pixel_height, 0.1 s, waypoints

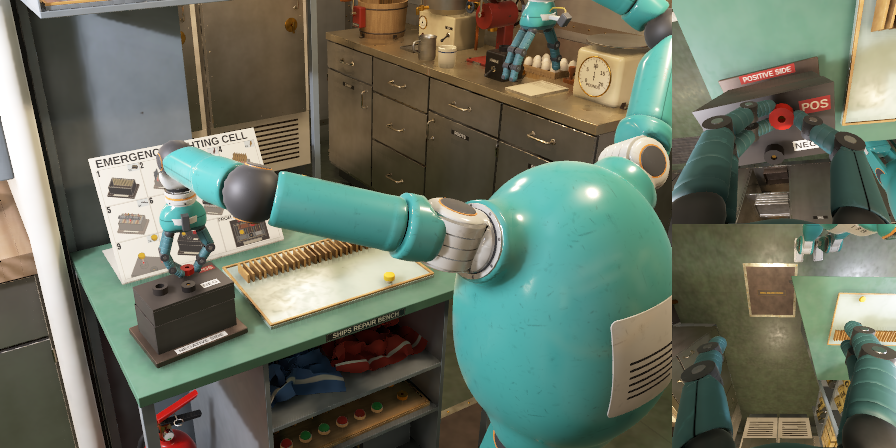R 434 386 1538, 0 100 0, -84 0 -55, 126, tips 0 -75 146, 12 74 147, -12 74 147. L -310 705 1227, -1 100 0, 94 1 34, 17, tips 0 17 145, 12 -17 146, -12 -17 146. Base. Camera 843, -1 45 89, 100 1 0

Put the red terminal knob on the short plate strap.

R533067458500500500500 L187267136500578499485t500488496i500510497m500510497 B500500499
